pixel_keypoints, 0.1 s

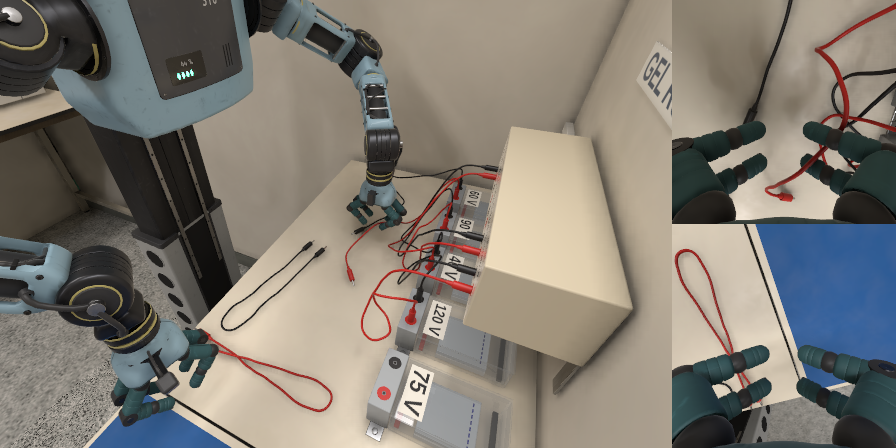R -227 244 488, 15 81 57, -70 49 -52, 23, tips 19 -20 109, 19 20 109, -19 20 109, -19 -20 109. L 101 3 848, 2 78 63, 88 28 -37, 31, tips 19 24 109, 19 -23 109, -19 -24 109, -19 24 109. Base. Camera 580, -2 -78 -63

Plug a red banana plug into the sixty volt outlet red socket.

R307672500360728502330765497t500500500i500500500m500500500r500500500 L539435481546501483527493483t500500500i500501500m500501500r500500500
